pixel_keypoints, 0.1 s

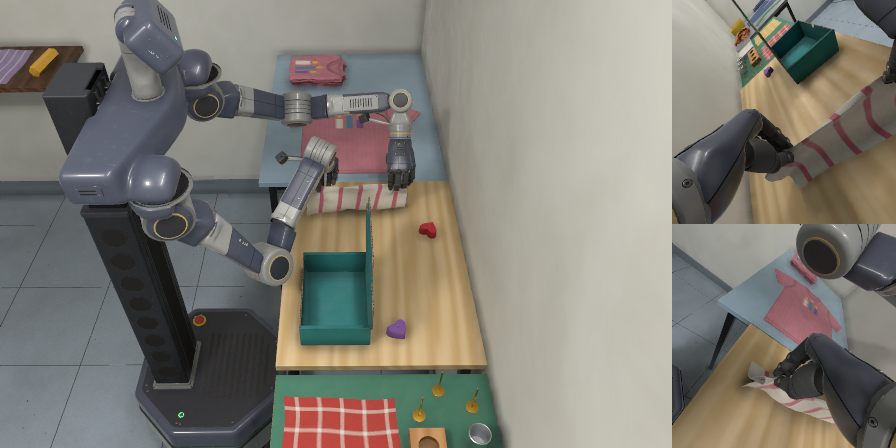R -49 -109 1645, 1 71 71, 2 -71 71, 0, tips 15 39 125, 22 49 125, 6 48 126, -12 47 122, -27 49 110. L 162 -111 1644, 1 71 70, 3 -70 71, 0, tips 15 -39 125, 22 -51 126, 5 -49 125, -12 -47 122, -28 -49 110. Base. Camera 1178, -1 -71 -70

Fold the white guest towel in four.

R481415496481467496481460496t503532484i497482492m499490495r500500500l500500500 L558414495555459495556466495t504464482i497520490m500508495r500500500l500500500 B500500500
